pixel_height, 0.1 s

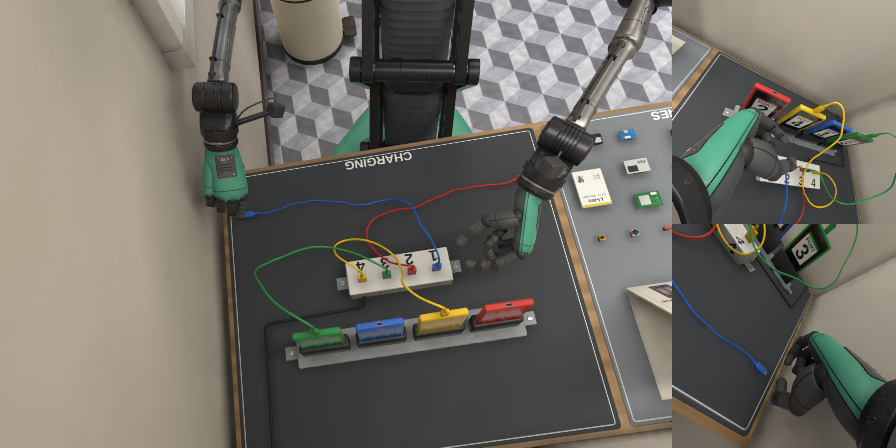R -291 966 416, -25 97 -6, 22 0 -97, 11, tips 17 28 107, 17 65 108, 6 43 74, -10 40 66, -21 39 60. L 127 865 270, -88 43 -18, -37 -39 84, 12, tips 15 -27 125, 16 -66 126, 6 -44 74, -10 -40 66, -22 -39 60. Base. Camera 1021, -9 93 35, 100 10 0

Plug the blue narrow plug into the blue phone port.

R235203050500500500501t500500500i500499500m500500501r500500500l500500500 L467251157500500500501t500500500i500500500m500500499r499500500l500500500
